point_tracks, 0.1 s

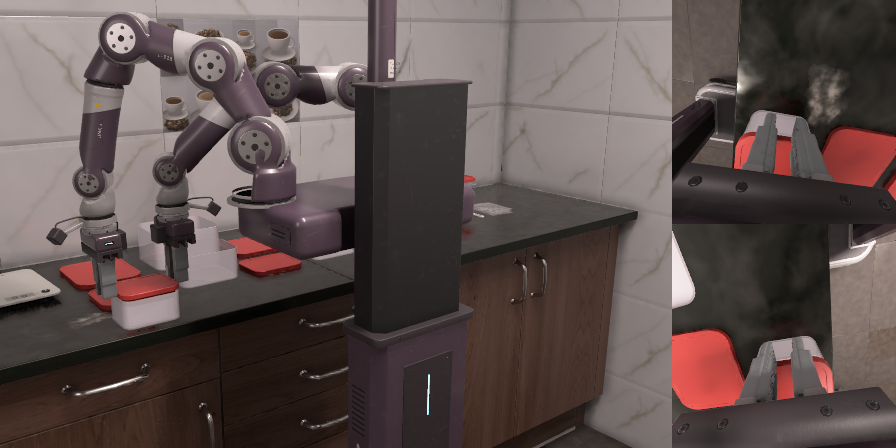R -331 106 1511, 2 97 26, 61 19 -77, 20. L -453 130 1423, 2 96 28, -60 -21 77, 20. Base. Camera 1411, 0 -97 -25
0: (172.4, 218.0, 1.480)
1: (172.9, 271.1, 1.526)
2: (181.4, 275.7, 1.495)
10: (98.7, 230.6, 1.389)
11: (101.9, 286.0, 1.438)
12: (109.1, 291.6, 1.407)
base: (0.000, 0.000, 0.000)

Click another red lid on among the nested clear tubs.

0: (171.0, 221.9, 1.479)
1: (169.5, 275.2, 1.523)
2: (178.0, 280.0, 1.493)
10: (102.4, 236.4, 1.395)
11: (107.2, 291.2, 1.444)
12: (114.6, 296.8, 1.414)
